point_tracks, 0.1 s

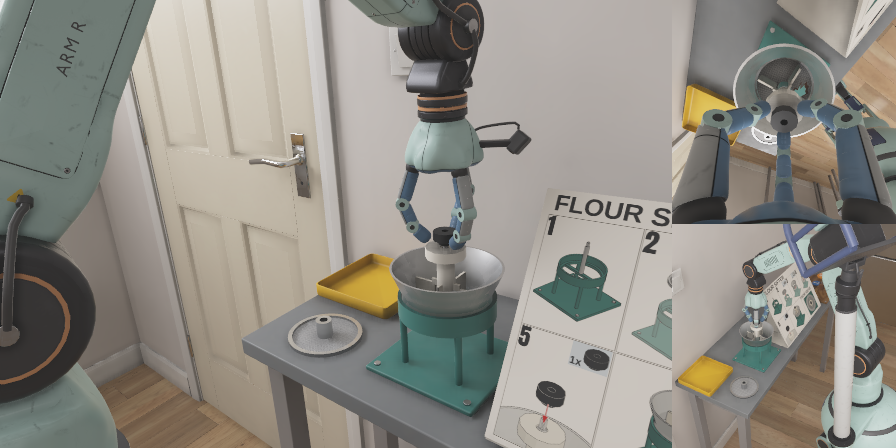R 144 10 683, 9 94 34, -67 31 -67, 36, tips 0 -26 147, 23 13 147, -23 13 146. Base. Camera 457, -9 -94 -34
0: (442.1, 140.6, 0.642)
1: (455.3, 224.0, 0.702)
2: (432.7, 237.8, 0.664)
3: (0.000, -0.026, 0.147)
4: (0.023, 0.013, 0.147)
5: (-0.023, 0.013, 0.146)
base: (0.000, 0.000, 0.000)

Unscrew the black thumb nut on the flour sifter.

0: (441.9, 140.7, 0.642)
1: (455.2, 224.1, 0.702)
2: (432.4, 237.9, 0.664)
4: (0.023, 0.012, 0.147)
5: (-0.022, 0.013, 0.146)
